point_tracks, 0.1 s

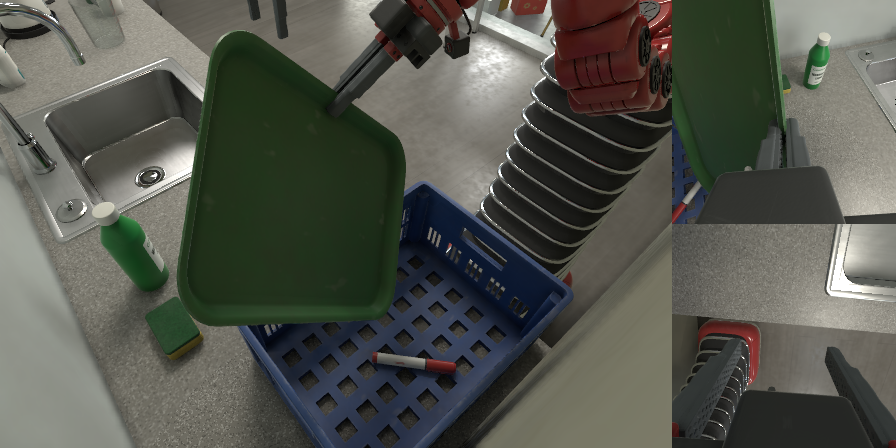R -122 -365 752, 3 61 79, -63 -60 49, 80. L -2 -152 524, -69 61 38, -42 -77 47, 3. Camera 709, -3 -61 -79
0: (254.7, -55.7, 0.658)
1: (282.8, 30.6, 0.728)
2: (252.3, 10.5, 0.777)
10: (406.1, 26.1, 0.478)
11: (329.9, 96.2, 0.530)
12: (337.7, 107.9, 0.519)

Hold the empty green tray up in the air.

0: (254.9, -55.8, 0.658)
1: (282.9, 30.5, 0.728)
2: (252.4, 10.3, 0.777)
10: (411.8, 26.6, 0.471)
11: (332.2, 96.5, 0.519)
12: (339.3, 107.0, 0.510)
